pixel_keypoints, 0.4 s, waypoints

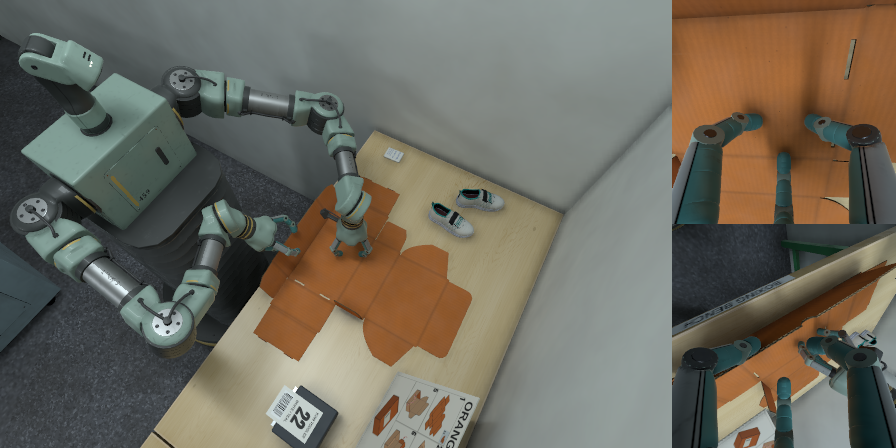R -132 53 1126, 60 27 75, 78 -41 -48, 59, tips 0 -38 146, 32 19 147, -32 19 147. L 45 70 1196, 1 52 85, 4 -85 52, 55, tips 0 35 146, 31 -18 147, -31 -18 147. Base. Camera 1111, -4 -47 -88

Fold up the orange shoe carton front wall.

R447525478464547481484533490t500505499i500500500m500500500 L515504510513517510512553505t500506502i500500500m500500500 B500500500
